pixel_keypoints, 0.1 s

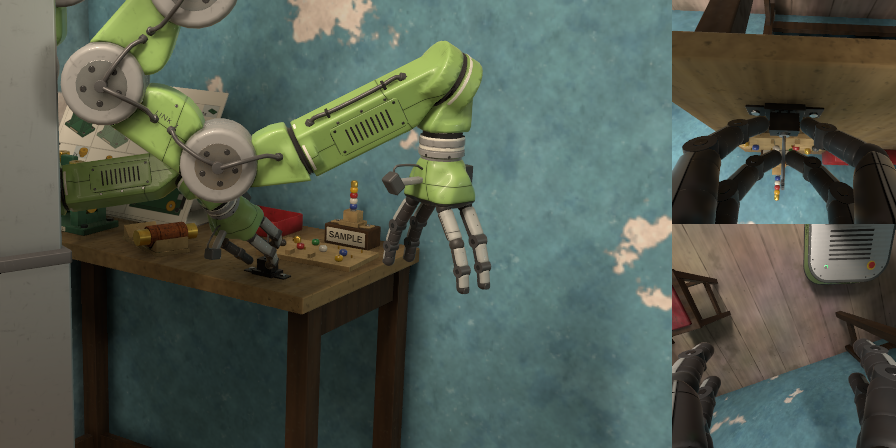R 132 58 1490, -3 97 24, -60 -21 77, 126, tips 18 -74 147, 18 74 147, -18 74 147, -18 -74 147. L -129 49 1968, 37 53 76, -84 -15 51, 28, tips 18 22 146, 18 -22 146, -18 -9 146, -18 9 146. Base. Camera 1395, 3 -97 -24

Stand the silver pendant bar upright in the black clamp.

R602432500 L396485500414537501438543499t500501500i500499500m500498500r500502500 B500500500
